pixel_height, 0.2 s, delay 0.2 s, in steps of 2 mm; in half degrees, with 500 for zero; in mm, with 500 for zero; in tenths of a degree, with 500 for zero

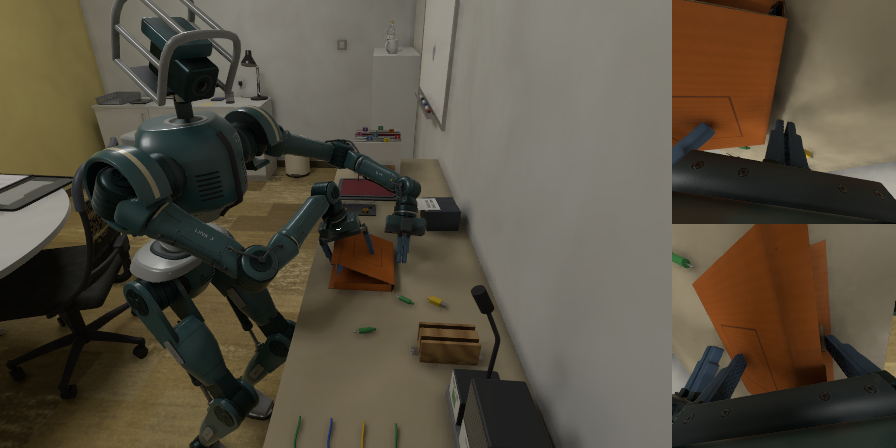R 35 613 959, 34 94 2, -94 34 9, 110. L 179 622 948, -12 81 -57, 99 8 -9, 3. Base. Camera 1435, -1 47 88, 100 2 0

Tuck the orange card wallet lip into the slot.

R352258405501501501500 L398259404500500500503 B500500500
